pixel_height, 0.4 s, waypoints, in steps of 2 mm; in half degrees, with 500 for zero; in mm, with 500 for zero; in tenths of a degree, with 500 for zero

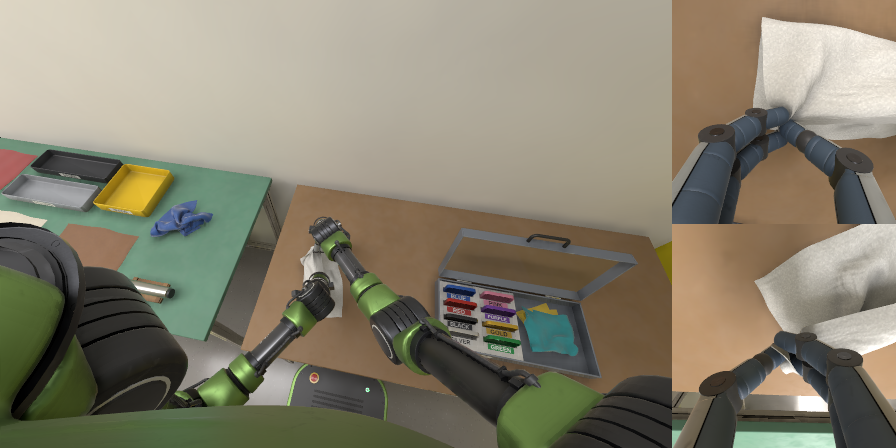R -65 904 466, -18 98 0, -1 0 -100, 0, tips 0 -5 146, 12 0 146, -12 6 148. L -35 901 270, 10 100 1, -11 0 99, 0, tips 0 5 144, 12 -4 146, -12 -3 146. Base. Camera 1825, 0 85 53, 100 0 0

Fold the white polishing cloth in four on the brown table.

R320247454500496500500t500531479i500479487m500472484 L328299455500499500501t500473483i500521488m500523487 B500501500
